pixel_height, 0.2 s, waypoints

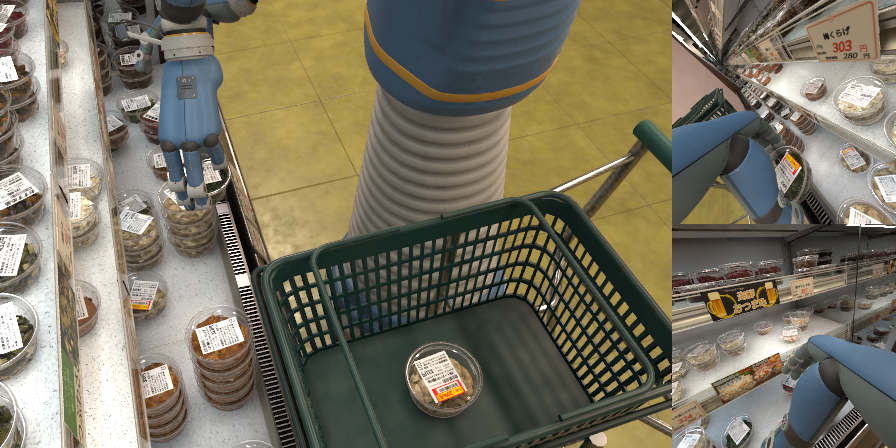R -386 876 1239, -33 74 -58, -89 -5 45, 129, tips 27 -3 198, 41 152 200, 11 152 200, -18 64 106. L -259 833 857, 7 100 3, -7 -3 100, 104, tips 26 -9 198, 42 -140 200, 11 -139 200, -18 -69 90. Camera 1161, 0 75 66, 100 0 0

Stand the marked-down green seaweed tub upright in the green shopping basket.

R171072285t500499500i500500500m500501500r500500500 L208172374497512497486t500492500i500504500m500504500r500501500
